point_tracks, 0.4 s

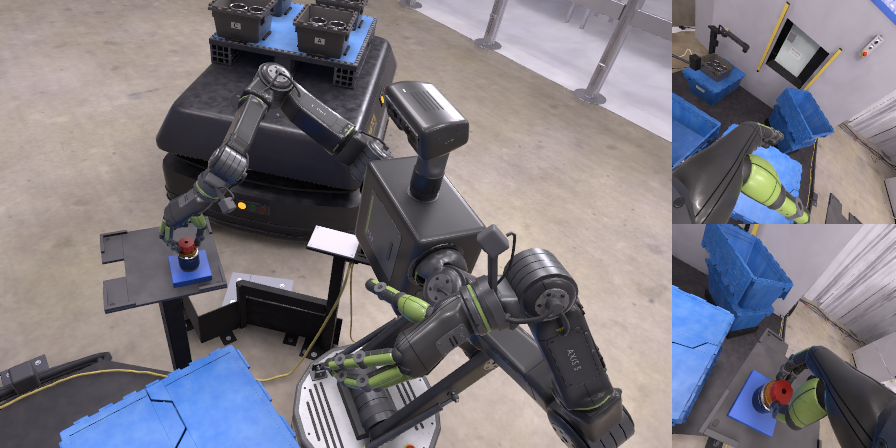R -342 44 1123, -10 74 67, -94 15 -31, 29, tips 14 24 124, 24 67 125, 6 69 125, -10 40 63, -21 39 57. L 25 126 613, -80 -7 59, 42 -77 49, 96, tips 15 12 123, 21 -106 124, 4 -106 125, -13 -107 122, -28 -104 102. Base. Camera 1840, 10 -74 -67
0: (179.9, 202.2, 1.043)
1: (196.5, 240.6, 1.131)
2: (174.5, 244.1, 1.116)
3: (0.014, 0.024, 0.124)
4: (0.024, 0.067, 0.125)
5: (0.006, 0.069, 0.125)
6: (-0.010, 0.040, 0.063)
7: (-0.021, 0.039, 0.057)
10: (444.4, 344.1, 0.542)
11: (372.4, 285.5, 0.641)
12: (335.2, 365.8, 0.585)
13: (0.015, 0.012, 0.123)
14: (0.021, -0.106, 0.124)
15: (0.004, -0.106, 0.125)
16: (-0.013, -0.107, 0.122)
17: (-0.028, -0.104, 0.102)
base: (0.000, 0.000, 0.000)

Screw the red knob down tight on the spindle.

0: (179.0, 202.2, 1.044)
1: (189.8, 245.7, 1.118)
2: (179.4, 239.1, 1.130)
3: (0.016, 0.037, 0.121)
4: (0.023, 0.061, 0.123)
5: (0.006, 0.061, 0.123)
6: (-0.010, 0.040, 0.058)
7: (-0.021, 0.040, 0.053)
10: (444.4, 343.7, 0.543)
11: (372.4, 285.2, 0.642)
12: (335.2, 365.4, 0.585)
